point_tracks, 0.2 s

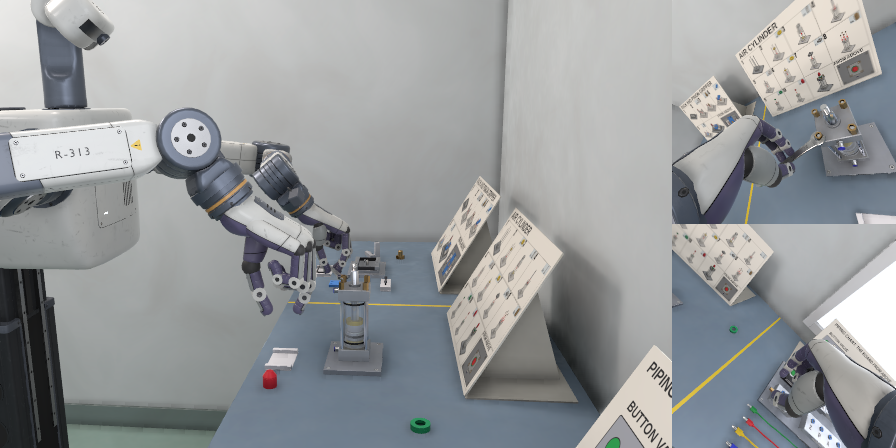R -65 97 741, 1 98 21, 100 -2 9, 12, tips 15 28 124, 16 66 126, 7 44 74, -10 40 66, -22 39 60. L -6 88 1275, 5 98 22, -96 11 -25, 6, tips 14 -34 125, 24 -56 125, 5 -55 125, -10 -43 56, -22 -42 51. Base. Camera 517, -1 -98 -20
0: (279.3, 205.5, 0.716)
1: (268.5, 303.3, 0.740)
2: (294.9, 302.3, 0.742)
3: (0.015, 0.028, 0.124)
4: (0.016, 0.066, 0.126)
5: (0.007, 0.044, 0.074)
6: (-0.010, 0.040, 0.066)
7: (-0.022, 0.039, 0.060)
10: (329.3, 208.9, 1.249)
11: (326.3, 266.0, 1.272)
12: (338.2, 264.5, 1.278)
13: (0.014, -0.034, 0.125)
14: (0.024, -0.056, 0.125)
15: (0.005, -0.055, 0.125)
16: (-0.010, -0.043, 0.056)
17: (-0.022, -0.042, 0.051)
base: (0.000, 0.000, 0.000)

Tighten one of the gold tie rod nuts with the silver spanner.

0: (279.3, 205.2, 0.717)
1: (268.5, 302.9, 0.740)
2: (294.9, 302.0, 0.743)
4: (0.015, 0.066, 0.126)
5: (0.006, 0.043, 0.073)
7: (-0.021, 0.039, 0.060)
10: (330.7, 208.9, 1.250)
11: (329.0, 265.7, 1.273)
12: (338.3, 264.6, 1.278)
13: (0.015, -0.050, 0.120)
14: (0.023, -0.050, 0.123)
15: (0.005, -0.045, 0.121)
17: (-0.021, -0.041, 0.052)
